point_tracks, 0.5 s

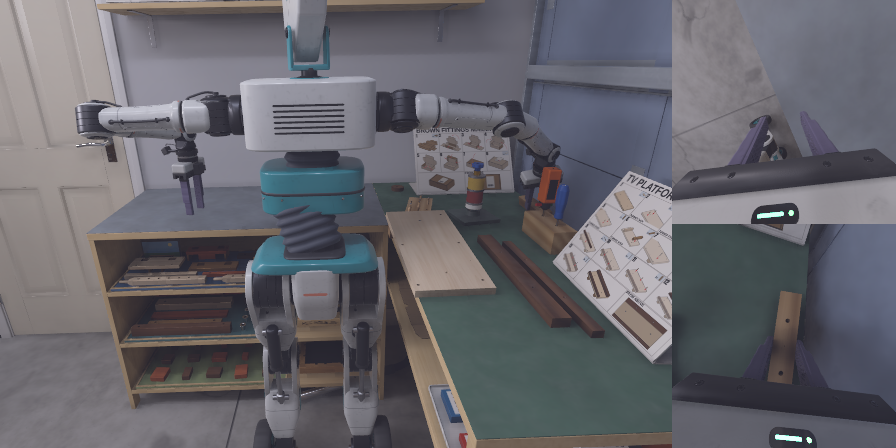R 741 -71 1560, 19 65 74, 98 -18 -9, 40. L -484 -55 1438, 2 93 36, 21 -36 91, 60. Base. Camera 542, -2 -93 -36
0: (539.1, 180.6, 1.471)
1: (525.3, 205.4, 1.562)
2: (541.7, 202.4, 1.557)
10: (189.2, 173.0, 1.394)
11: (200.2, 203.3, 1.474)
12: (188.2, 210.9, 1.402)
base: (0.000, 0.000, 0.000)

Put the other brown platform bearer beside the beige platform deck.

0: (538.2, 177.4, 1.471)
1: (525.9, 202.1, 1.562)
2: (539.5, 199.7, 1.558)
10: (189.0, 170.6, 1.392)
11: (199.9, 201.2, 1.472)
12: (187.9, 208.6, 1.399)
